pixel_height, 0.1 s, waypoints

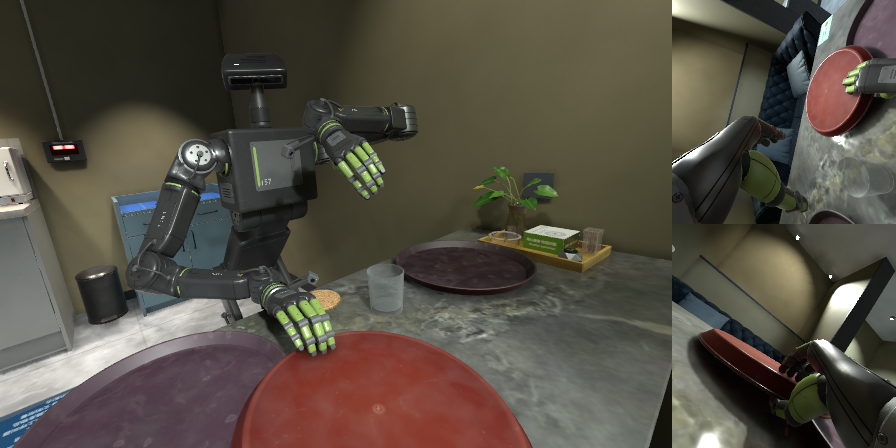R -49 328 447, 42 63 -66, 34 -78 -53, 36, tips 16 26 123, 21 75 125, 4 78 125, -12 76 122, -27 78 109. L 51 95 620, 50 86 -12, -2 15 99, 88, tips 15 5 125, 21 -96 127, 4 -99 125, -12 -100 122, -28 -100 104. Camera 363, -2 25 97, 100 8 0

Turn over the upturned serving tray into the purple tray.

R320342046500500500480t500514497i500489498m500493499r500496499l500495500 L361194263501526477497t500496500i500495498m500502500r500502500l500502501
